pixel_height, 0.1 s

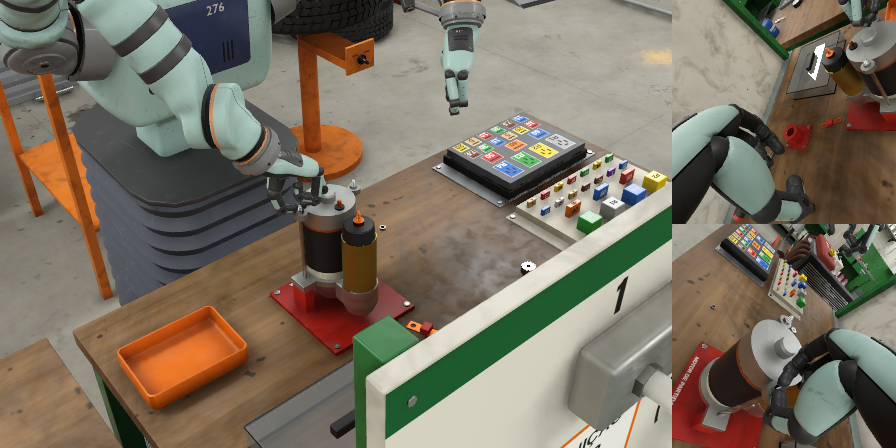R -69 615 851, 1 100 0, 94 -1 33, 0, tips 14 30 91, 16 46 90, 6 38 52. L 150 542 996, 0 100 0, 3 0 100, 15, tips 14 -20 91, 14 -59 92, 6 -37 62. Base. Camera 795, -2 60 80, 100 3 0

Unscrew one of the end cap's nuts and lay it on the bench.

R300211179500465501500t502509495i500495498m500500500 L451108252500500500501t500500500m500500499 B500500500
